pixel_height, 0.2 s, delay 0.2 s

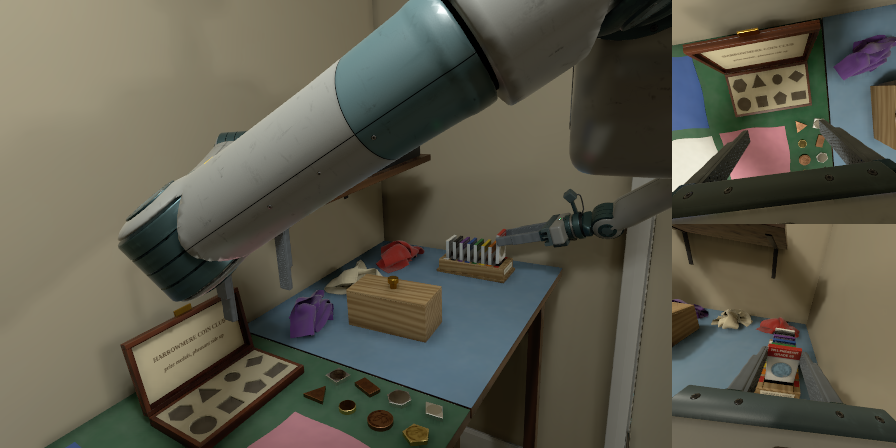R 436 473 1283, -78 30 56, 58 -1 81, 59. L -165 372 793, 0 100 0, 60 0 80, 128. Base. Camera 589, -2 30 95, 100 8 0

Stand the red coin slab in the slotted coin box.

R504238111500500500494 L259296217500500500500 B500500500
